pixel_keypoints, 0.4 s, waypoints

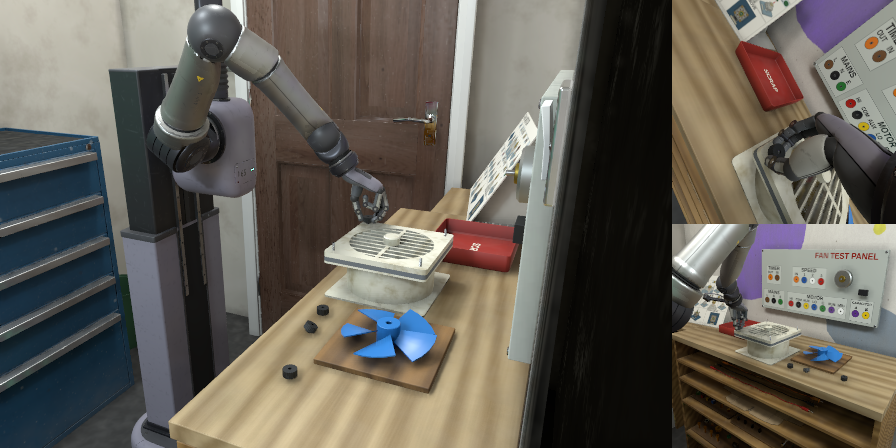R 69 -15 1126, -2 95 33, 100 4 -7, 15, tips 14 26 104, 20 53 105, 5 53 105, -8 34 50. Base. Camera 463, 0 -94 -33

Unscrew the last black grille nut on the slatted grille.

R533407500528489494535486504t499512496i499494498m500493498r500501497 B500500500
